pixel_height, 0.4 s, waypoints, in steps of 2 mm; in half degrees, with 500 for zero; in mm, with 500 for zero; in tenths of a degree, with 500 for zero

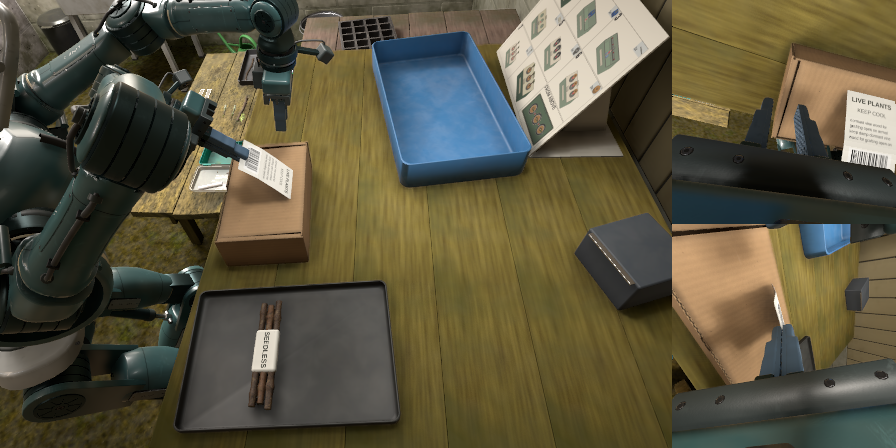R -209 486 551, 74 67 0, 67 -74 0, 0. L -151 512 676, -13 99 0, 1 0 -100, 26. Base. Camera 1515, -6 78 62, 100 8 0

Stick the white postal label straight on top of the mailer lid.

R236175489500500496500 L285147495 B500500500
